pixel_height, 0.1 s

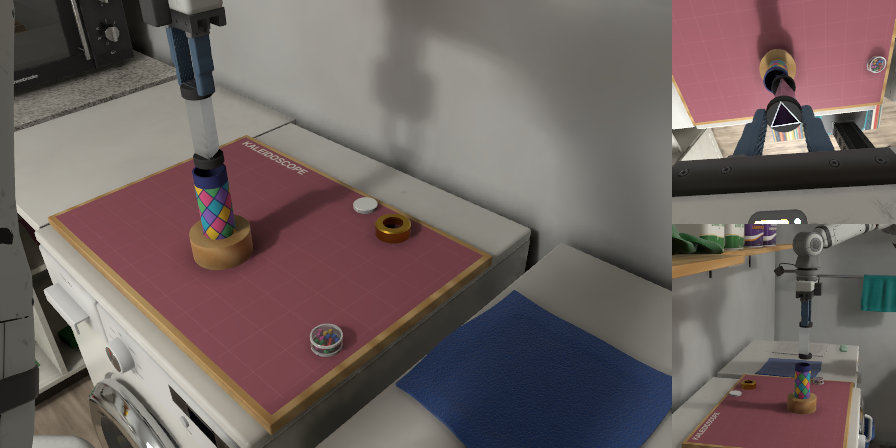R -186 278 735, 0 100 -1, 67 -1 -75, 37. Base. Camera 574, -2 56 83, 100 4 0

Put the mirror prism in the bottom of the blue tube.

R192079292501500500494 B500500500
